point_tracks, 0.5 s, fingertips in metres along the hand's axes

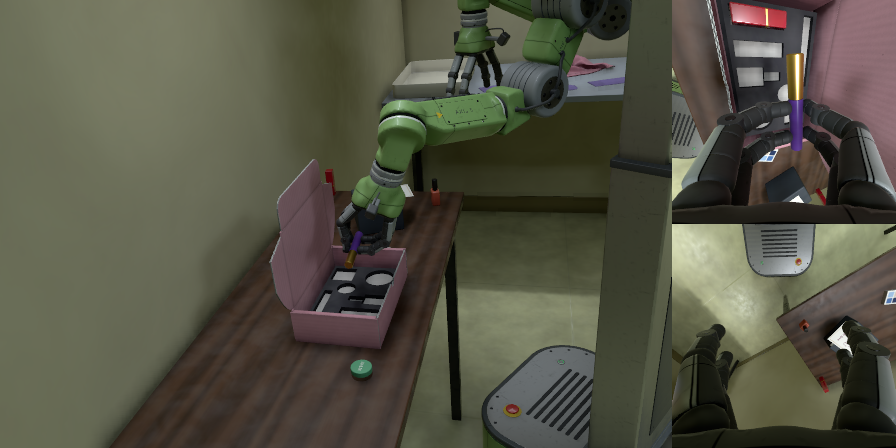R 330 -316 1436, 12 89 44, -72 38 -58, 126, tips 18 -74 147, 18 74 147, -18 74 147, -18 -74 147. L 51 43 1157, -24 82 53, -93 -36 13, 9, tips 18 26 147, 18 0 138, -18 3 137, -18 30 147. Base. Camera 673, -12 -89 -44
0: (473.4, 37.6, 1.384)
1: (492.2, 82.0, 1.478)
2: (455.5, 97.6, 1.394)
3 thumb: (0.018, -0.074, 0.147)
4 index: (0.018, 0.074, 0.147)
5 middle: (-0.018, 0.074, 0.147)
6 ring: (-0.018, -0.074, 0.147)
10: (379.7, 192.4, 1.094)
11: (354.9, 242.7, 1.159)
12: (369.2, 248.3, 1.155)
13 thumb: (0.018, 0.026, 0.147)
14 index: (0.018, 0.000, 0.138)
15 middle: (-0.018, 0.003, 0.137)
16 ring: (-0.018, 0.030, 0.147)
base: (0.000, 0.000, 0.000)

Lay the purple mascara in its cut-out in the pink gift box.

0: (472.9, 37.8, 1.383)
1: (491.7, 82.2, 1.477)
2: (455.1, 97.9, 1.393)
10: (350.9, 218.4, 1.074)
11: (329.4, 269.1, 1.138)
12: (339.3, 273.1, 1.135)
13 thumb: (0.018, 0.014, 0.144)
14 index: (0.018, 0.007, 0.134)
15 middle: (-0.018, 0.009, 0.133)
16 ring: (-0.018, 0.025, 0.146)
